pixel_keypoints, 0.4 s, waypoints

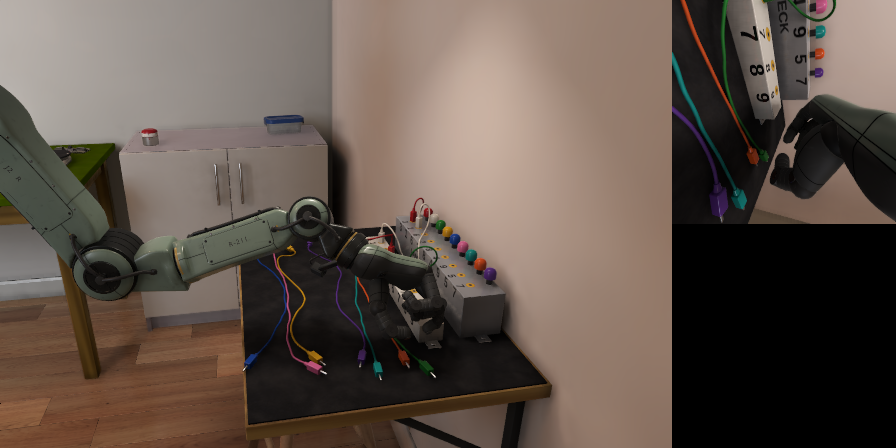R 135 182 826, 28 89 -37, 94 -18 27, 10, tips 22 36 129, 24 77 131, 8 52 90, -13 48 79. Base. Camera 529, 0 -93 -38

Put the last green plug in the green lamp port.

R573606480585717474602711472t500500500i499500500m500500499r500500500
